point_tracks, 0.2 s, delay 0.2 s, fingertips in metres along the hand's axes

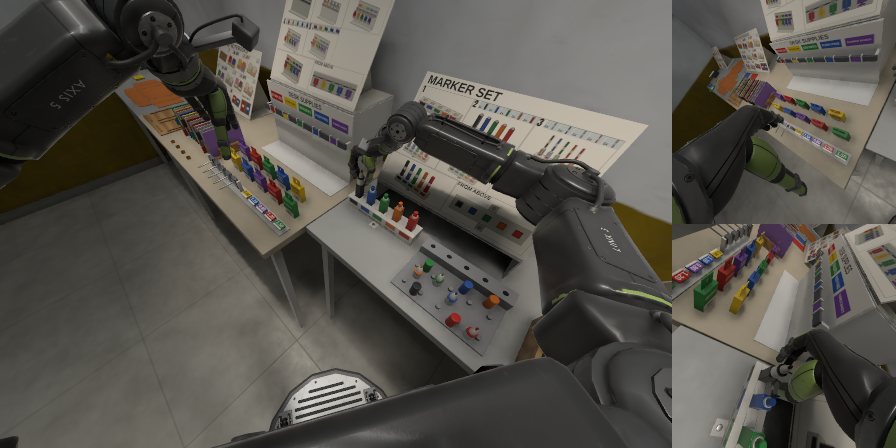R 76 -139 665, 1 66 75, -59 -60 54, 28, tips 15 25 125, 24 68 125, 6 68 126, -10 41 65, -22 40 58. L -211 -171 443, 0 66 75, 22 74 -64, 96, tips 15 12 123, 21 -106 124, 4 -106 125, -13 -107 122, -28 -104 102. Base. Camera 522, 0 -66 -75
0: (364.1, 138.1, 0.574)
1: (366.1, 180.2, 0.652)
2: (355.5, 172.4, 0.678)
3 thumb: (0.015, 0.025, 0.125)
4 index: (0.024, 0.068, 0.125)
5 middle: (0.006, 0.068, 0.126)
6 ring: (-0.010, 0.041, 0.065)
7 little: (-0.022, 0.040, 0.058)
10: (200.7, 64.1, 0.352)
11: (225.1, 152.1, 0.406)
12: (230.5, 123.2, 0.480)
13 thumb: (0.015, 0.012, 0.123)
14 index: (0.021, -0.106, 0.124)
15 middle: (0.004, -0.106, 0.125)
16 ring: (-0.013, -0.107, 0.122)
17 little: (-0.028, -0.104, 0.102)
base: (0.000, 0.000, 0.000)

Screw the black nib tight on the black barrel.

0: (364.8, 137.0, 0.575)
1: (368.8, 176.5, 0.662)
2: (352.7, 174.2, 0.669)
4 index: (0.024, 0.069, 0.125)
6 ring: (-0.010, 0.040, 0.066)
7 little: (-0.021, 0.039, 0.060)
10: (200.7, 64.0, 0.352)
11: (225.1, 152.0, 0.406)
12: (230.5, 123.2, 0.480)
